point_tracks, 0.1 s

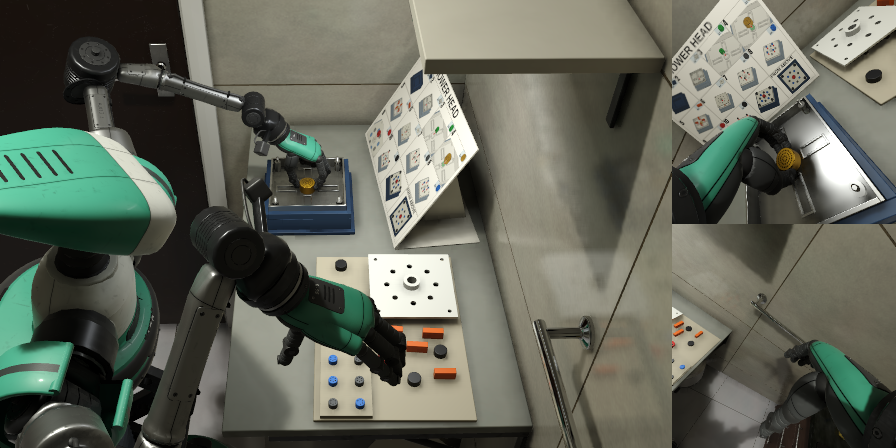R 3 147 817, -1 72 69, 100 0 1, 96, tips 15 -12 123, 21 106 124, 4 106 125, -13 107 122, -28 104 102. L -67 -93 1675, 1 72 69, -100 3 -2, 28, tips 14 -26 124, 23 -69 125, 6 -69 125, -10 -43 56, -22 -41 51. Base. Camera 1154, 1 -72 -69
0: (339.1, 283.0, 0.734)
1: (285.1, 355.4, 0.816)
2: (389.8, 355.2, 0.818)
3: (0.015, -0.012, 0.123)
4: (0.021, 0.106, 0.124)
5: (0.004, 0.106, 0.125)
6: (-0.013, 0.107, 0.122)
7: (-0.028, 0.104, 0.102)
10: (303.6, 139.9, 1.592)
11: (295.0, 182.3, 1.675)
12: (316.2, 181.7, 1.676)
13: (0.014, -0.026, 0.124)
14: (0.023, -0.069, 0.125)
15: (0.006, -0.069, 0.125)
16: (-0.010, -0.043, 0.056)
17: (-0.022, -0.041, 0.051)
base: (0.000, 0.000, 0.000)

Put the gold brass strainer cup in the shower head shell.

0: (339.4, 283.2, 0.734)
1: (285.3, 355.5, 0.816)
2: (390.0, 355.4, 0.818)
10: (303.7, 140.0, 1.592)
11: (298.0, 182.3, 1.675)
12: (313.3, 181.9, 1.676)
13: (0.013, -0.026, 0.124)
14: (0.023, -0.068, 0.125)
15: (0.006, -0.068, 0.125)
17: (-0.021, -0.041, 0.051)
